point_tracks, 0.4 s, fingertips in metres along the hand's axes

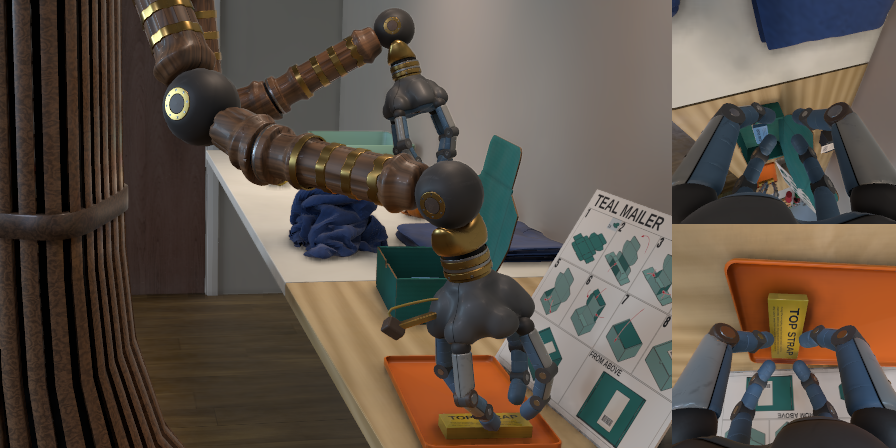R 210 229 1312, 27 93 24, 56 -35 75, 47, tips 0 -33 176, 37 6 177, 0 33 176, -33 0 177. L 191 -117 2075, 26 96 -3, 66 -15 73, 40, tips 0 30 179, 30 0 178, 0 -30 178, -29 0 179. Base. Camera 1323, 3 -98 -20
0: (480.0, 317.7, 1.284)
1: (490.3, 417.9, 1.287)
2: (513.8, 392.4, 1.337)
3 thumb: (0.000, -0.033, 0.176)
4 index: (0.037, 0.006, 0.177)
5 middle: (0.000, 0.033, 0.176)
6 ring: (-0.033, 0.000, 0.177)
10: (414.9, 105.9, 2.079)
11: (439.8, 162.2, 2.097)
12: (421.8, 165.6, 2.053)
13 thumb: (0.000, 0.030, 0.179)
14 index: (0.030, 0.000, 0.178)
15 middle: (0.000, -0.030, 0.178)
16 ring: (-0.029, 0.000, 0.179)
base: (0.000, 0.000, 0.000)

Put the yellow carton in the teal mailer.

0: (480.6, 290.7, 1.275)
1: (491.5, 391.7, 1.279)
2: (515.5, 366.2, 1.330)
3 thumb: (0.000, -0.035, 0.177)
4 index: (0.033, 0.000, 0.176)
6 ring: (-0.033, 0.000, 0.176)
10: (415.3, 106.0, 2.078)
11: (440.2, 162.3, 2.096)
12: (422.2, 165.7, 2.052)
15 middle: (0.000, -0.030, 0.179)
16 ring: (-0.030, 0.000, 0.178)
